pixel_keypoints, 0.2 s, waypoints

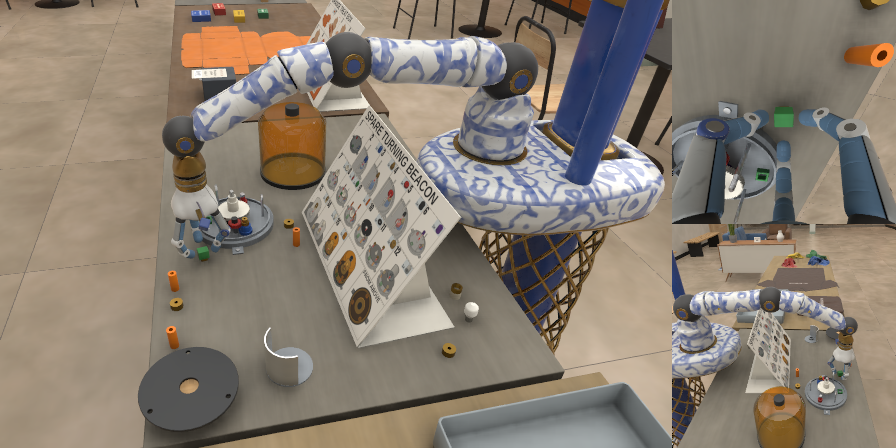R -283 44 1071, -3 80 60, -100 -8 5, 40, tips 0 -28 147, 24 14 146, -25 14 146. Base. Camera 722, 4 -80 -60

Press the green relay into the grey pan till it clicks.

R358462503378534503353531503t500499500i500500500m500500500 B500500500
